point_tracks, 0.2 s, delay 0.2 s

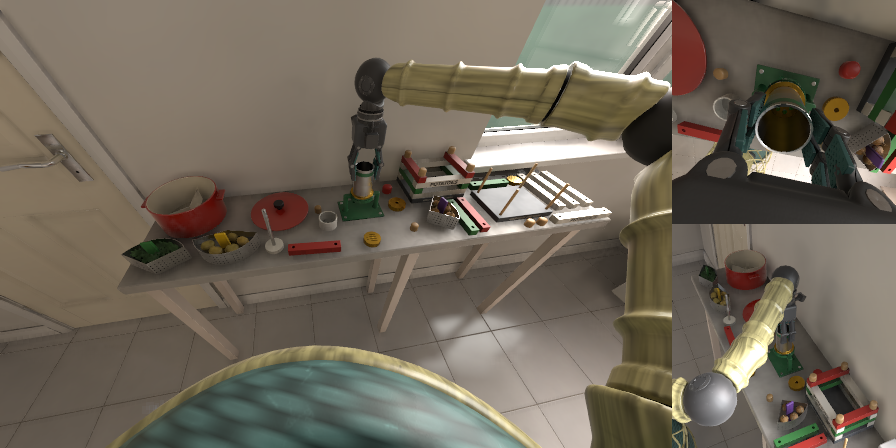R 84 -158 668, 0 71 71, 100 -6 7, 57. Camera 519, 0 -70 -71
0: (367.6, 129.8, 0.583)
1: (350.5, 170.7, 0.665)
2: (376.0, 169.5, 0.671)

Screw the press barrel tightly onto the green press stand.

0: (367.4, 129.9, 0.583)
1: (352.1, 169.1, 0.672)
2: (374.8, 171.2, 0.664)
